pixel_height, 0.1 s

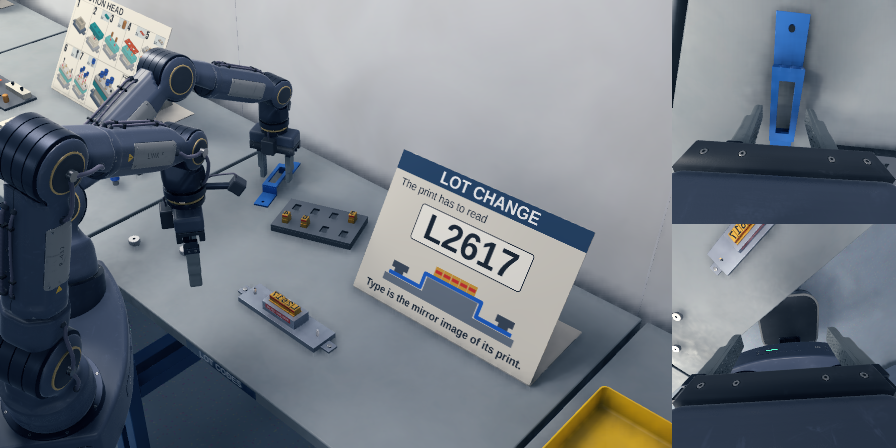R -245 921 1178, 0 100 0, 21 0 -98, 110. L -141 1116 1757, 0 100 0, 94 0 -34, 55. Base. Camera 1150, 0 58 81, 100 0 0

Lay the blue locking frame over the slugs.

R192257229 L276173034500500500500 B500500500
